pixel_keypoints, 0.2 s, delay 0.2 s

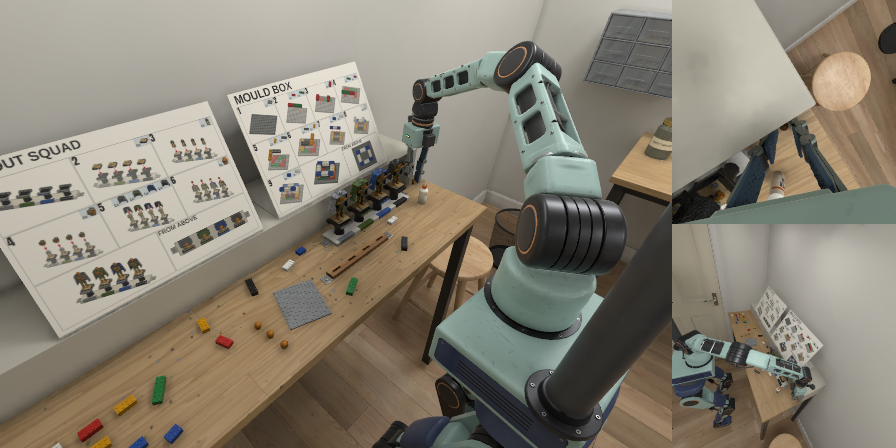R 255 -155 1201, -2 80 61, 89 -26 37, 24. Base. Camera 635, 1 -79 -61

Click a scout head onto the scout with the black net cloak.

R581378500572430503579428497 B500500500
